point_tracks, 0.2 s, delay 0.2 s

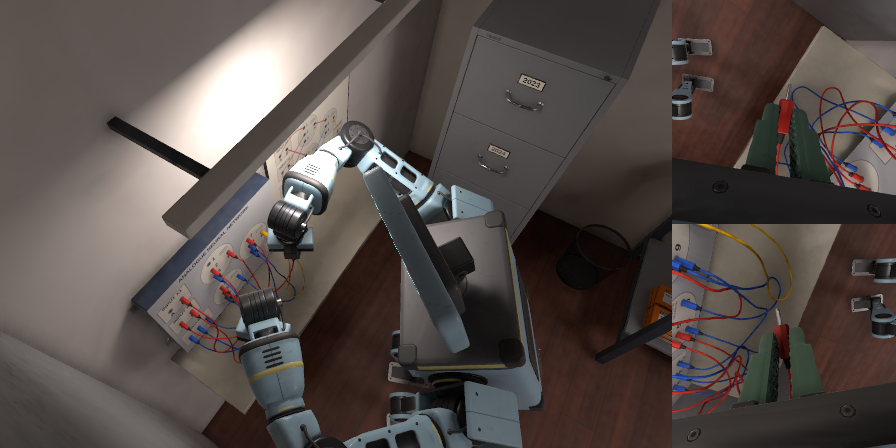R -113 81 1145, -2 44 90, 100 0 3, 11. L -163 299 1017, -5 63 78, -97 -21 11, 11. Base. Camera 1346, 1 -54 -84
0: (289.4, 234.6, 1.037)
1: (286.8, 253.3, 1.145)
2: (298.5, 253.2, 1.146)
10: (262.0, 326.5, 0.924)
11: (260.2, 347.2, 1.019)
12: (272.7, 350.3, 1.015)
base: (0.000, 0.000, 0.000)

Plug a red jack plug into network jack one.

0: (284.3, 238.3, 1.017)
1: (281.1, 256.7, 1.123)
2: (288.5, 254.1, 1.128)
10: (252.3, 325.5, 0.914)
11: (250.0, 345.1, 1.010)
12: (255.1, 351.6, 1.001)
